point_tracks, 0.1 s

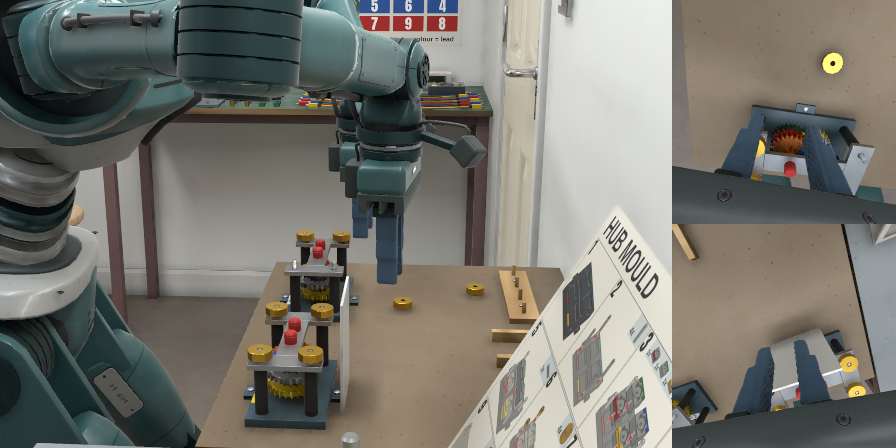R 57 46 1025, 1 96 28, -23 27 -93, 21. L 37 0 1349, 1 96 28, -15 28 -95, 38. Base. Camera 485, -1 -96 -28
0: (389.6, 155.0, 0.992)
1: (392.2, 260.5, 1.044)
2: (385.3, 272.7, 1.006)
10: (361.6, 138.2, 1.316)
11: (359.1, 229.3, 1.322)
12: (364.5, 217.6, 1.377)
base: (0.000, 0.000, 0.000)

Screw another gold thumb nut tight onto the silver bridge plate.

0: (389.8, 155.5, 0.991)
1: (392.3, 261.0, 1.044)
2: (385.4, 273.3, 1.006)
10: (379.2, 156.6, 1.297)
11: (386.0, 248.6, 1.304)
12: (372.4, 236.5, 1.358)
